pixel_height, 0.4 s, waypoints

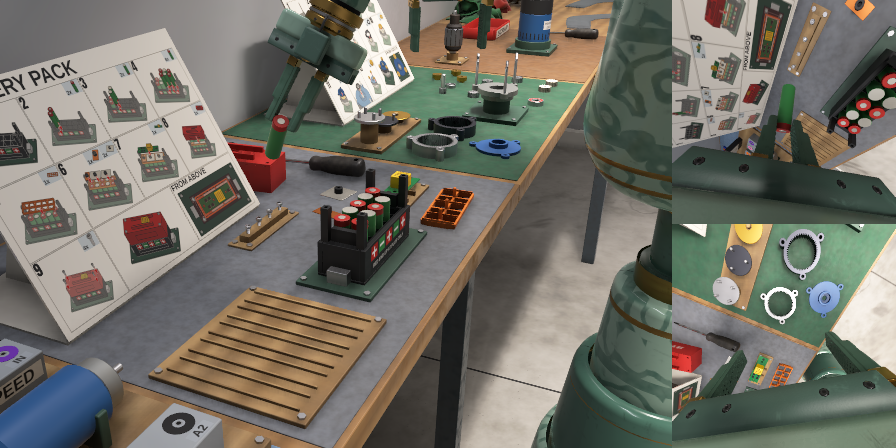R 193 263 1294, 0 100 0, 98 0 20, 110. L -66 278 913, -46 87 -18, 87 40 -27, 20. Base. Camera 467, 0 42 91, 100 0 0

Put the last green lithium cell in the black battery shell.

R448042204500500500500 L343111178455540497492 B500500500
